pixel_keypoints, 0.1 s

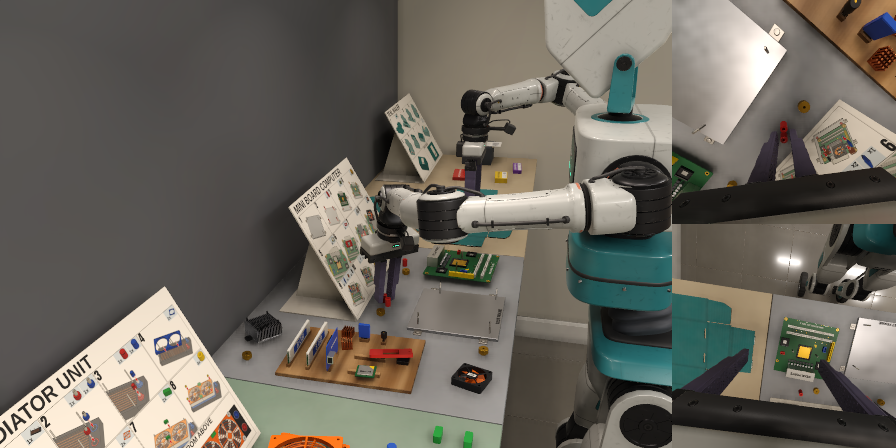R 358 -59 1674, 3 93 36, -31 35 -88, 128. L 116 169 1516, -5 87 49, -89 19 -41, 21. Base. Camera 722, -3 -93 -36

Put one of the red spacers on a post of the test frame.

L552541500544606503551603497 B500500500
